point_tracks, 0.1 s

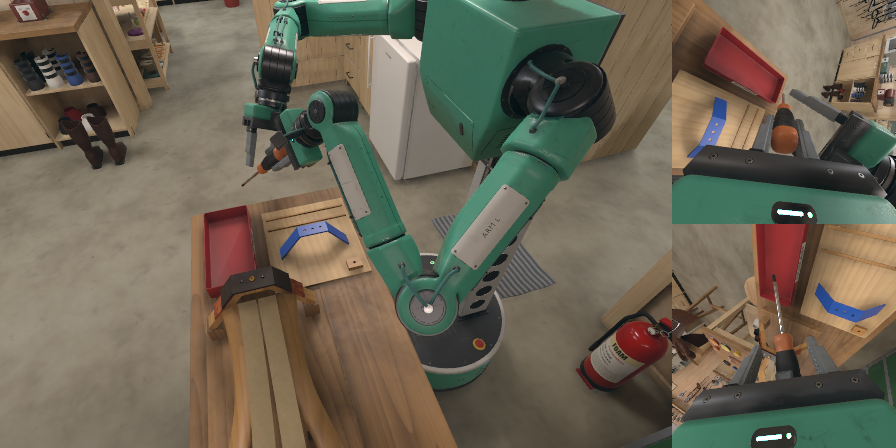R -162 -141 825, -18 95 25, 75 -3 66, 66. L -135 -144 798, -62 28 73, -38 -92 2, 29. Base. Camera 798, -3 -68 -73
0: (271.2, 107.1, 0.795)
1: (247.1, 159.8, 0.797)
2: (280.2, 162.7, 0.853)
10: (304.3, 132.7, 0.710)
11: (269.5, 147.4, 0.798)
12: (278.0, 167.9, 0.797)
base: (0.000, 0.000, 0.000)

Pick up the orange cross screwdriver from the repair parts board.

0: (271.5, 105.9, 0.795)
1: (247.4, 158.6, 0.796)
2: (280.5, 161.7, 0.853)
10: (304.4, 132.6, 0.710)
11: (270.9, 150.6, 0.798)
12: (276.6, 164.6, 0.797)
